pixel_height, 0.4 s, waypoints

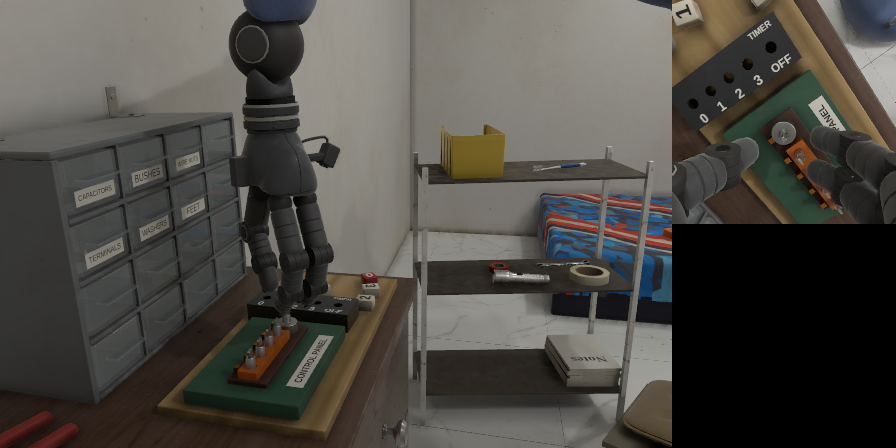R -72 248 601, 0 100 -1, 56 -1 -83, 41, tips 0 -33 177, 15 31 178, -15 31 178. Base. Camera 343, -1 28 96, 100 4 0

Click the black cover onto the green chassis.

R293260104501568499502t500499500i500501500m500501500 B500500500
